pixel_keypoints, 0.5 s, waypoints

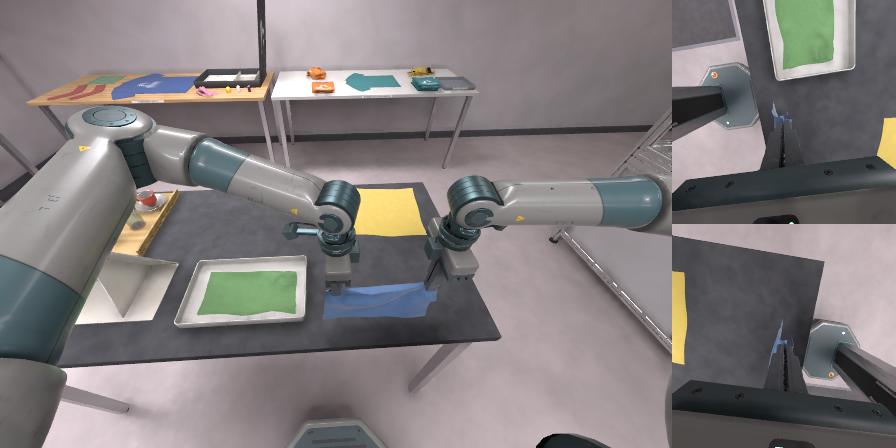R 229 145 596, 0 70 71, 6 71 -70, 3. L 0 154 587, 0 70 72, -5 -72 70, 3. Base. Camera 684, 0 -70 -71

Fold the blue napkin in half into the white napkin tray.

R604554549588588546591604539 L499562550499595546499612540 B501500500
